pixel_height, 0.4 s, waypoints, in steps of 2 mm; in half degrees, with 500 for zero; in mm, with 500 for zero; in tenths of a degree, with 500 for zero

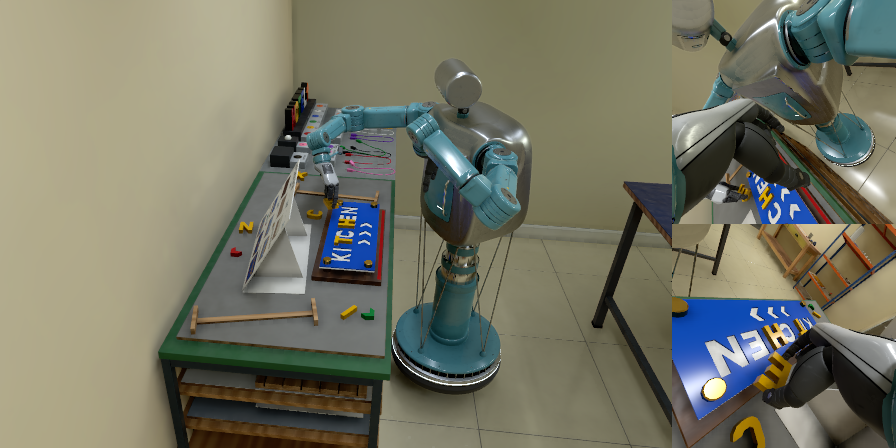R 1 890 1692, 0 100 0, 32 0 -95, 35, tips 14 11 124, 15 79 125, 6 45 63. L 297 684 1437, 0 100 0, -39 0 -92, 51, tips 15 -2 125, 15 -92 125, 6 -44 74. Base. Camera 1820, 1 50 86, 100 -2 0

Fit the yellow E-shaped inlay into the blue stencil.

R338200469501449500485t501517498i502483498m500500500 L429181568t500500500i500499501m500500500 B500500500
